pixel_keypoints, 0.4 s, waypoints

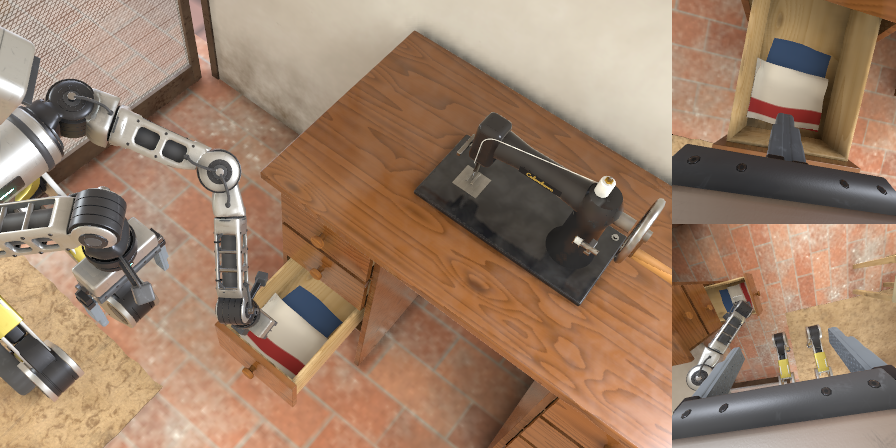R -306 98 1060, -5 50 86, -63 65 -42, 110. L -171 224 1667, 20 23 95, 77 57 -30, 0. Camera 2006, 5 -50 -86

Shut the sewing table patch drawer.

R279540500 L359690492400690480396682483
